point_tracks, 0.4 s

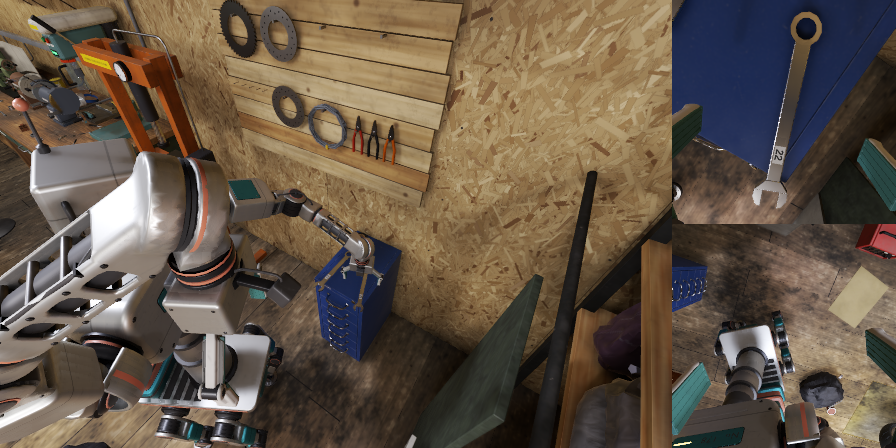R -130 172 454, 3 72 69, -7 69 -72, 144. L 120 259 1443, 6 62 78, 97 15 -19, 144. Camera 1879, -3 -72 -69
0: (222.3, 295.1, 0.371)
1: (258.9, 293.1, 0.513)
2: (227.3, 403.8, 0.395)
10: (361.0, 265.7, 1.349)
11: (378.6, 282.3, 1.427)
12: (343.6, 275.8, 1.459)

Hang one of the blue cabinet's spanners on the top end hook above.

0: (222.2, 295.1, 0.370)
1: (258.9, 293.1, 0.513)
2: (227.2, 403.9, 0.395)
10: (361.7, 268.3, 1.358)
11: (374.9, 283.7, 1.440)
12: (348.4, 278.9, 1.464)
